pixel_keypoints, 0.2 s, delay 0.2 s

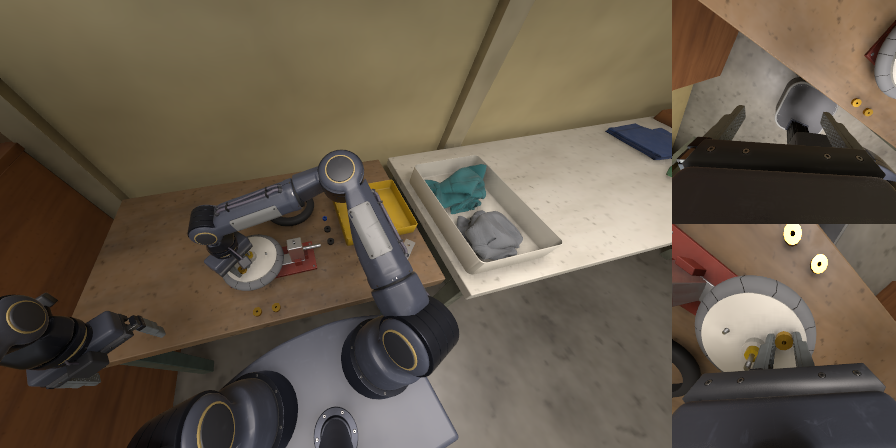R -282 135 672, 0 59 80, -52 69 -51, 25. L -419 261 449, 0 59 81, 73 -55 41, 110. Base. Camera 1508, 0 -59 -80

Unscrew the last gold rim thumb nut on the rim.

R390535500408561492404569509 L235678500
